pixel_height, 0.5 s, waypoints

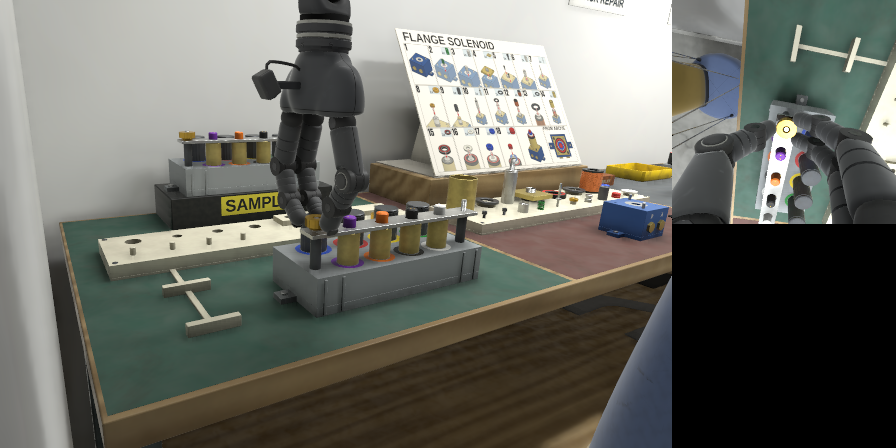R -14 146 545, 0 100 -1, -62 1 78, 20, tips 0 -21 177, 15 21 178, -15 21 179. Base. Camera 268, 1 28 96, 100 -4 0

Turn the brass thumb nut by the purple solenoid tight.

R317211122500539500481t500512495i500492497m500491496 B500500500
